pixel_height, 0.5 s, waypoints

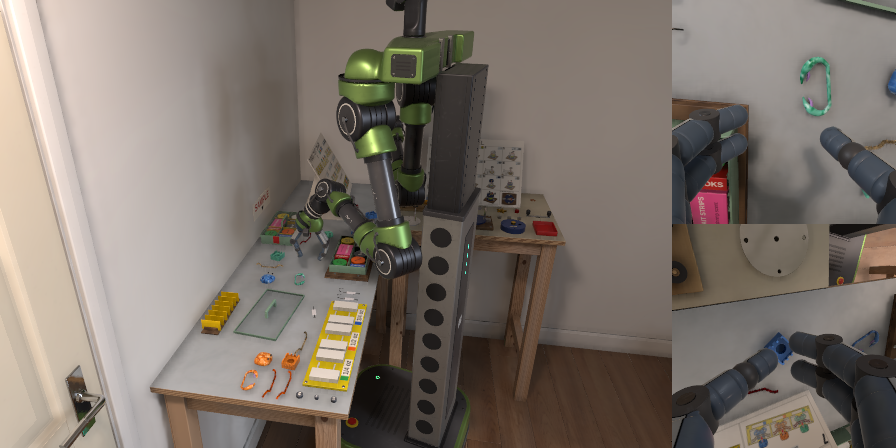R 216 738 2007, -7 94 -34, -17 -35 -92, 8, tips 0 -13 145, 12 12 147, -12 12 147. L -91 796 1475, 0 100 0, -98 0 19, 52, tips 0 35 145, 12 -34 147, -12 -34 147. Base. Camera 893, 0 42 91, 100 1 0

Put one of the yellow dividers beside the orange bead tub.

R388180156500500500501t500500500i500500500m500500500 L309253098500500500501t500500500i500500500m500500500 B469571587
